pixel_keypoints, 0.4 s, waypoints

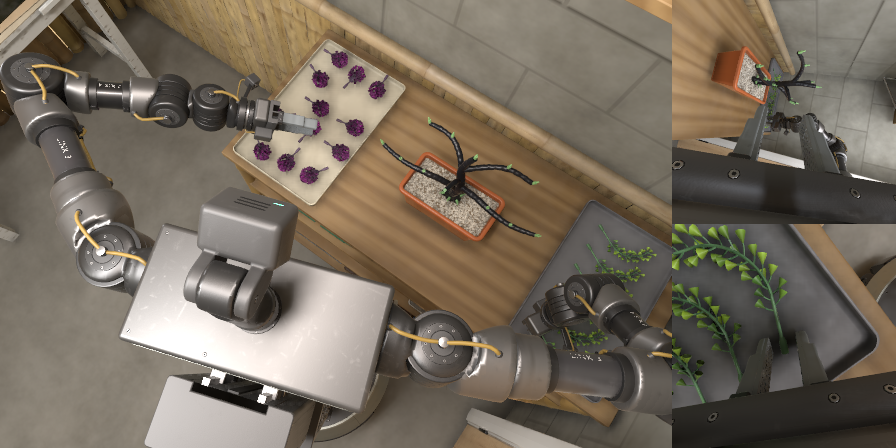R 499 255 1181, 10 42 90, -92 39 -8, 27. L -57 -209 1035, 96 14 24, 25 -8 -97, 36. Base. Camera 1983, -4 -28 -96

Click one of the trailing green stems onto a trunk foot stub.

R716635500704651499697656501 L417338500 B500500500
